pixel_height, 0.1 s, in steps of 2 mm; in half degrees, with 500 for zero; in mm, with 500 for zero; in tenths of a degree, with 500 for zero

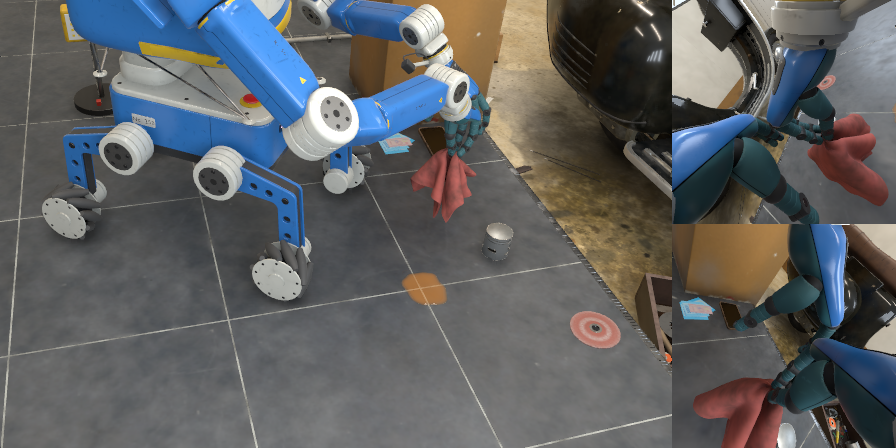R 306 858 1305, 0 100 0, 72 0 69, 0, tips 18 36 125, 22 52 126, 3 45 123. L 305 832 1370, 0 100 0, -94 0 33, 96, tips 15 12 123, 21 -106 124, 4 -106 125. Base. Camera 1070, 3 64 77, 100 -5 0

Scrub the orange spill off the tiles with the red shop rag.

R456148106500500500500t502539479i496472485m502492495 L453121119500500500500 B500500500
